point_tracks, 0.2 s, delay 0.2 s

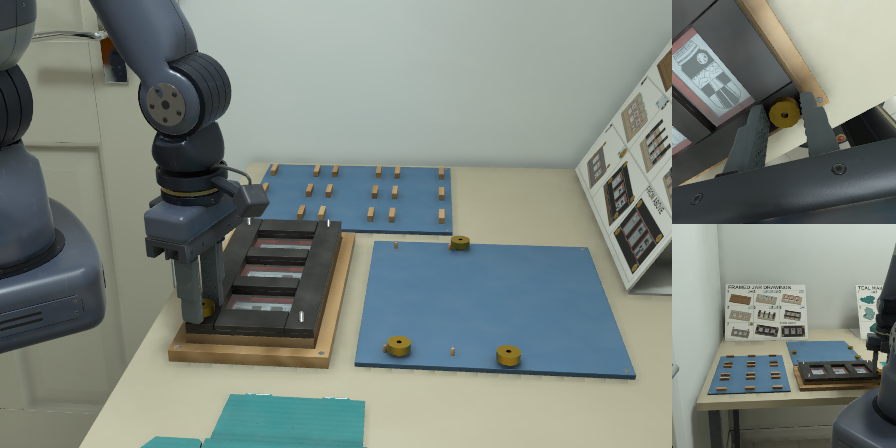R -140 82 900, 1 92 40, -40 37 -84, 30. Base. Camera 480, -2 -92 -40
0: (193.0, 194.8, 0.851)
1: (214.2, 290.7, 0.920)
2: (188.8, 311.9, 0.879)
base: (0.000, 0.000, 0.000)

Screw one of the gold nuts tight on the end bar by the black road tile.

0: (192.4, 194.6, 0.851)
1: (193.5, 290.8, 0.919)
2: (209.5, 311.2, 0.879)
